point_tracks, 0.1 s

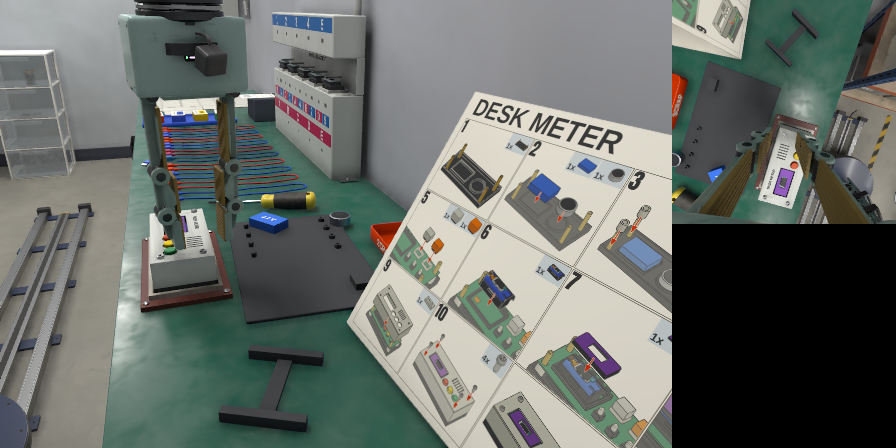R -170 -1 625, -2 92 40, -88 17 -44, 47. Base. Camera 346, 1 -92 -40
0: (190.6, 127.0, 0.577)
1: (225.6, 217.5, 0.640)
2: (172.5, 226.5, 0.611)
base: (0.000, 0.000, 0.000)

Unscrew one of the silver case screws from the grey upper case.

0: (189.7, 128.6, 0.578)
1: (213.9, 221.0, 0.634)
2: (183.7, 226.0, 0.618)
